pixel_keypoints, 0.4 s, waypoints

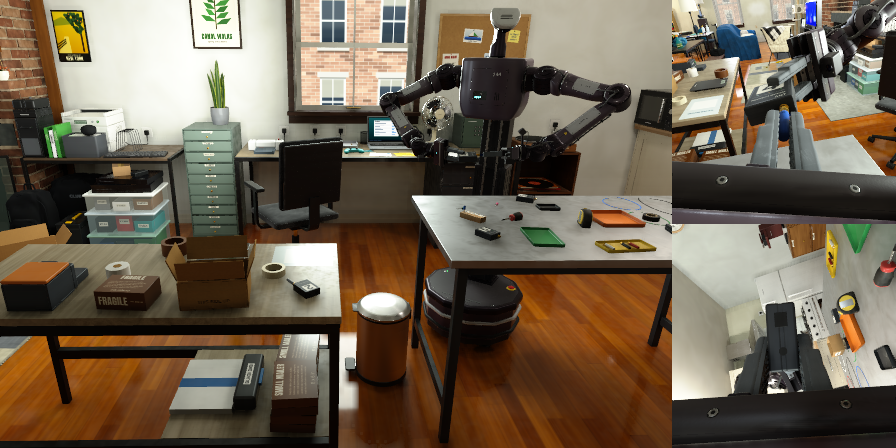R 530 -287 1970, 75 27 -60, 10 85 51, 24. L 631 -293 1958, -99 3 14, 14 -16 98, 9. Base. Camera 710, 1 -94 -34

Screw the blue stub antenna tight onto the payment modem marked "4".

R599390500623394503623401497 L677393500647398504648392496 B500500500
